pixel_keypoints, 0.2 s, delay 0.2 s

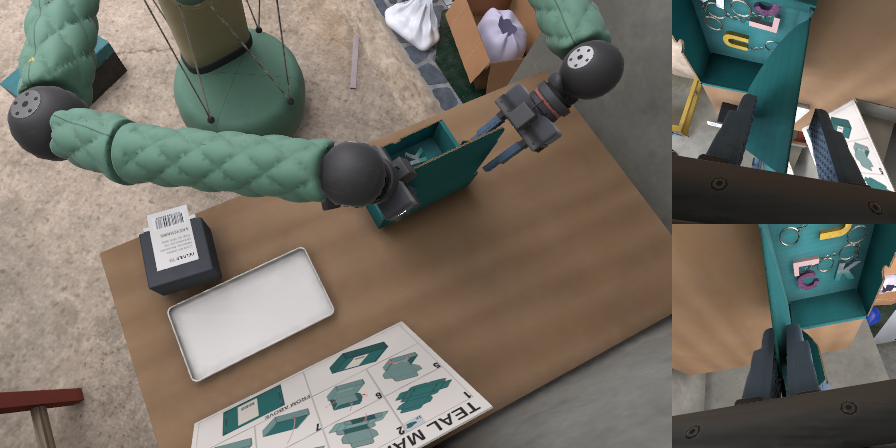R 124 -62 745, 49 1 87, -48 -83 28, 7. L 269 -130 790, -64 54 55, 47 84 -28, 45. Base. Camera 849, 2 -33 -94

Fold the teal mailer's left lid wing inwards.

R542438510572455511566441508 L697330497649416498630377497 B500500500
